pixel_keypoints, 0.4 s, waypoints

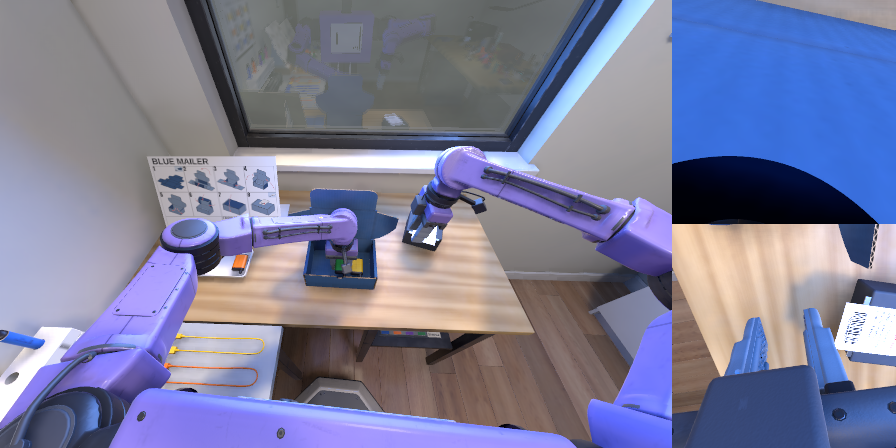R 215 22 597, -13 63 76, 4 -76 64, 32. L 17 137 753, 0 65 76, 100 4 -4, 41. Base. Head 5 50. Camera 683, 0 -64 -77

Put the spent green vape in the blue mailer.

R600463500 L504529502515560502492559502 B500500500 E500501
